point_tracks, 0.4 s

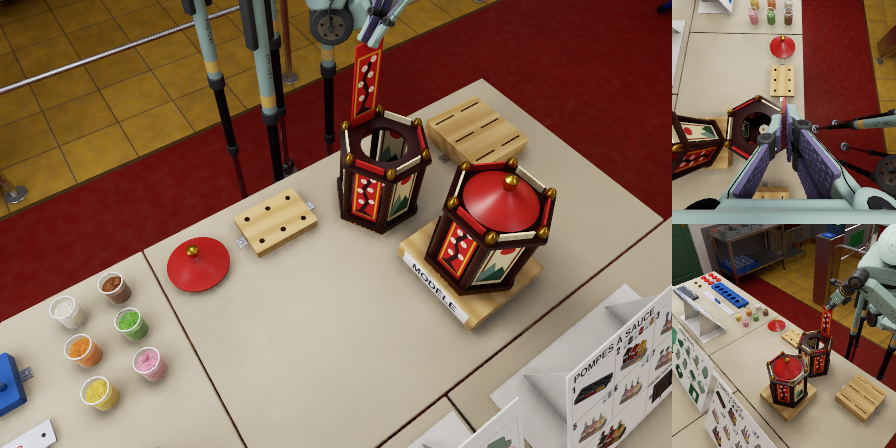R 67 -339 822, -46 71 54, -57 -70 43, 3. Base. Camera 902, 2 -55 -84
0: (408.4, -31.8, 0.757)
1: (376.3, 38.7, 0.816)
2: (368.4, 32.0, 0.827)
base: (0.000, 0.000, 0.000)

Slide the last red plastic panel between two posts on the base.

0: (402.4, 7.0, 0.815)
1: (372.2, 69.8, 0.875)
2: (366.0, 64.1, 0.884)
